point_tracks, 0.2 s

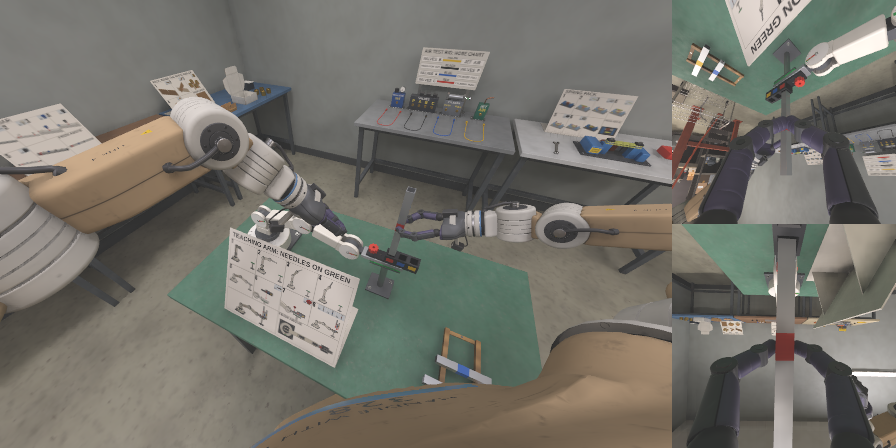R 177 4 598, -82 3 57, -42 64 -64, 13, tips 0 -14 145, 0 15 146. L 10 7 501, 56 40 73, -40 -64 66, 0, tips 0 8 146, 0 -1 145. Base. Camera 761, 0 -70 -72
0: (451.8, 223.3, 0.530)
1: (402.9, 220.5, 0.608)
2: (400.1, 228.5, 0.587)
3: (0.000, -0.014, 0.145)
4: (0.000, 0.015, 0.146)
10: (304.6, 200.9, 0.414)
11: (337.8, 223.4, 0.508)
12: (341.5, 229.2, 0.495)
13: (0.000, 0.008, 0.146)
14: (0.000, -0.001, 0.145)
base: (0.000, 0.000, 0.000)

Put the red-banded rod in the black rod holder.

0: (450.8, 225.1, 0.534)
1: (401.8, 223.6, 0.608)
2: (400.0, 228.4, 0.595)
3: (0.000, 0.013, 0.128)
4: (0.000, -0.026, 0.119)
10: (304.5, 200.9, 0.414)
11: (337.7, 223.4, 0.508)
12: (341.5, 229.2, 0.495)
13: (0.000, -0.021, 0.127)
14: (0.000, 0.036, 0.115)
